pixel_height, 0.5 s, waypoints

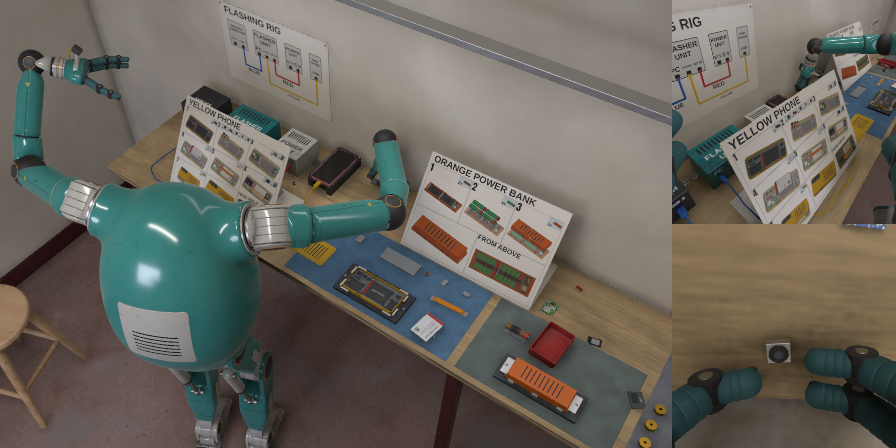R 121 1592 1546, 8 98 17, -87 -1 50, 24, tips 0 -22 129, 12 20 130, -12 20 130. L -650 1187 1602, 95 30 5, 4 4 -100, 126, tips 0 75 145, 12 -74 147, -12 -74 147. Base. Camera 1609, -2 75 66, 100 3 0

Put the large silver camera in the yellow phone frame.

R389189005500503500501t500500500i500500500m500500500 L119078422 B500500500
